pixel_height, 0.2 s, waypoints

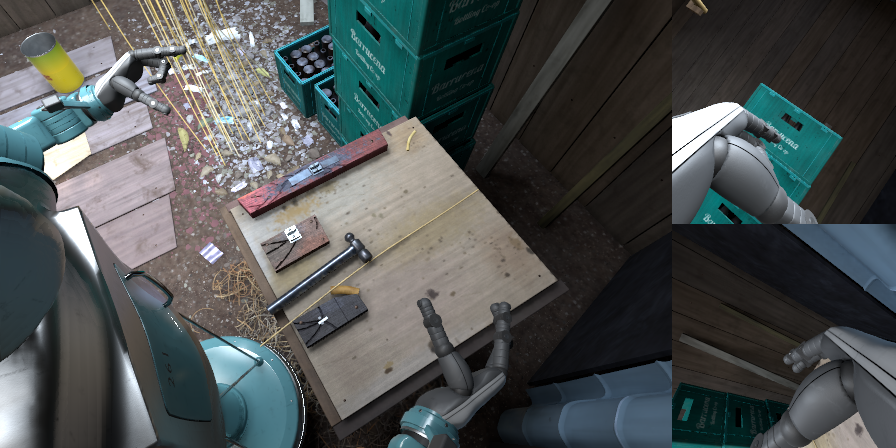R 146 520 131, -2 -7 100, 92 40 5, 96, tips 15 -12 123, 21 106 124, 4 106 125. L -312 540 558, 98 3 -19, -19 28 -94, 71, tips 15 12 123, 15 -105 124, 6 -43 76. Camera 785, -3 90 44, 100 3 0

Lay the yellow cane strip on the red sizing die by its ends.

R459312263500498495489t500511501i500489501m500488500 L178080245506502501487t500489501i500511501m500499499
